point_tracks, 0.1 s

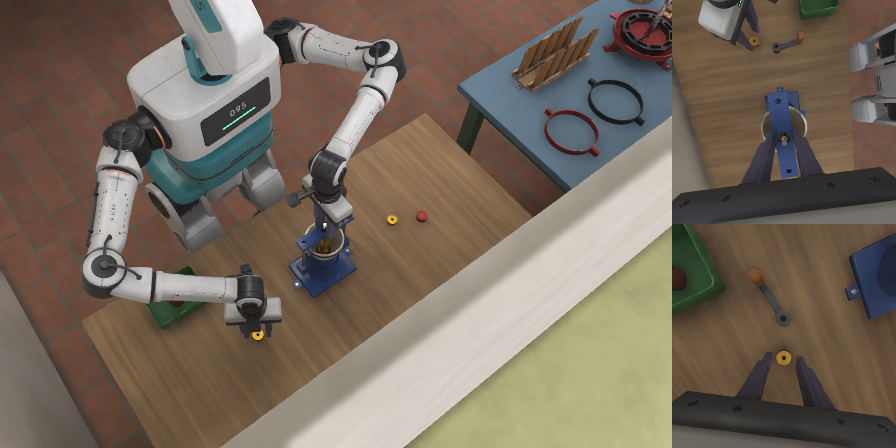R -199 274 1570, -4 49 87, 100 -5 8, 44. L -26 10 1509, -4 49 87, -60 -71 37, 32. Base. Camera 1546, 4 -49 -87
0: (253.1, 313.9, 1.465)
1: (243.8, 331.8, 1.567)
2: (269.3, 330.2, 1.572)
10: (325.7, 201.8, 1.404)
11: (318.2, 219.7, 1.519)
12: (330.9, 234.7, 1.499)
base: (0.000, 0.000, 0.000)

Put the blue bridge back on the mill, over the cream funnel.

0: (253.5, 316.4, 1.481)
1: (244.4, 334.2, 1.583)
2: (269.6, 332.6, 1.588)
10: (325.7, 203.3, 1.410)
11: (321.9, 225.6, 1.519)
12: (326.9, 231.5, 1.511)
